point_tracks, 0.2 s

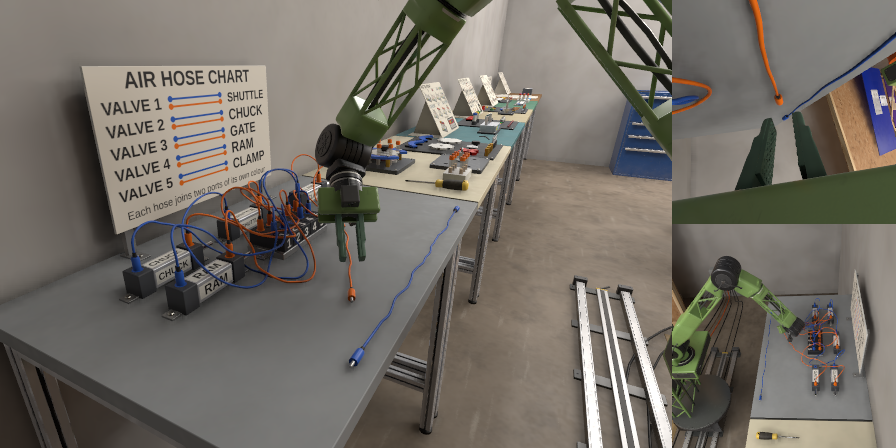R 29 64 699, 6 88 -47, 100 -2 9, 22. Base. Camera 371, 1 -93 -37
0: (346.6, 201.0, 0.755)
1: (339.6, 260.4, 0.697)
2: (363.9, 259.7, 0.700)
base: (0.000, 0.000, 0.000)

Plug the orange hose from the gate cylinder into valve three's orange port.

0: (347.6, 210.4, 0.749)
1: (338.8, 268.9, 0.684)
2: (363.6, 268.6, 0.686)
